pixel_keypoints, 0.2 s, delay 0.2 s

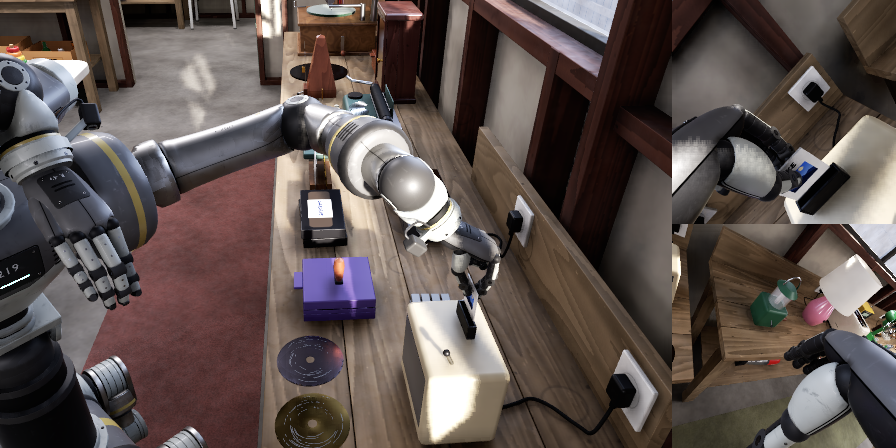R -246 49 581, -1 84 55, 75 36 -55, 81, tips 13 -10 103, 18 89 104, 3 90 105, -11 90 102, -24 88 86. L 202 97 803, 7 82 56, -99 2 10, 0, tips 12 -32 104, 19 -44 104, 5 -42 105, -9 -36 47, -19 -35 43. Camera 1601, 1 -84 -55

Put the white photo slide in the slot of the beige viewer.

R241417500 L640505508626604508642604508t499492498i499503499m500505498r500501501l500500500
